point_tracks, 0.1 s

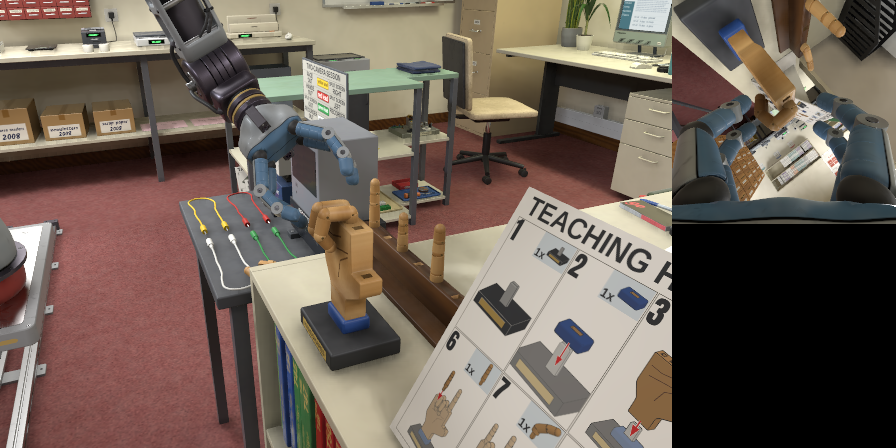R -19 -39 721, 61 72 -33, 76 -65 0, 71, tips 18 -43 146, 18 44 147, -18 43 147, -18 -43 147. Camera 460, -1 -91 -41
0: (267.5, 131.2, 0.760)
1: (293.5, 215.2, 0.721)
2: (346.6, 170.3, 0.721)
3: (0.018, -0.043, 0.146)
4: (0.018, 0.044, 0.147)
5: (-0.018, 0.043, 0.147)
6: (-0.018, -0.043, 0.147)

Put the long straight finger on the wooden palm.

0: (279.9, 114.4, 0.755)
1: (304.0, 198.8, 0.725)
2: (347.7, 166.3, 0.714)
3: (0.018, -0.032, 0.146)
4: (0.018, 0.032, 0.147)
5: (-0.018, 0.032, 0.147)
6: (-0.018, -0.031, 0.147)
